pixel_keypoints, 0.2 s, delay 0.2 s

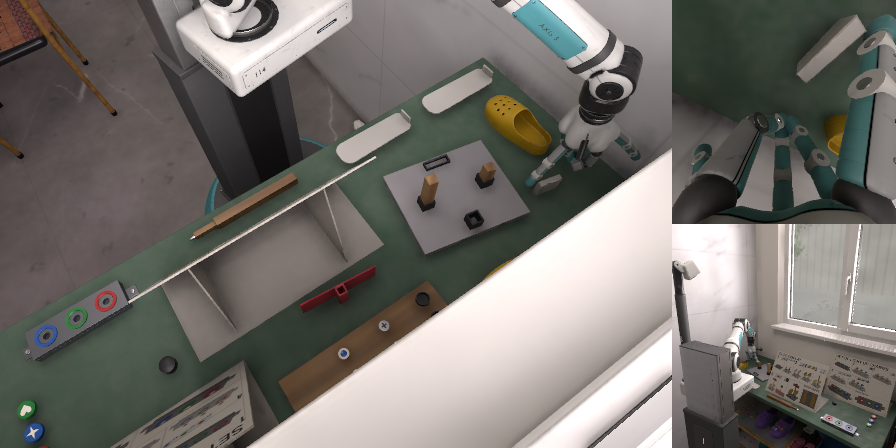R 507 -141 975, 21 42 88, -16 -88 45, 0, tips 0 -7 147, 109 -35 133, 6 4 150, -6 4 150, -105 -34 136. Camera 867, -5 -45 -89

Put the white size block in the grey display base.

R753342452739413450727383466t500482499i504499496m509517498r492516497l493497493
